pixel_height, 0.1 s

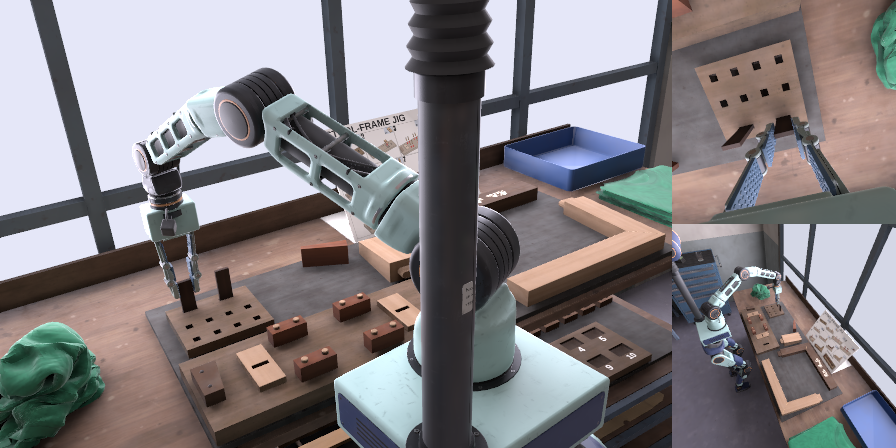R -358 636 1093, 1 100 0, -87 1 -49, 29. Base. Camera 731, -3 43 90, 100 7 0

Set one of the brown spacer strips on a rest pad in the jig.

R182279106500500500488 B500500500
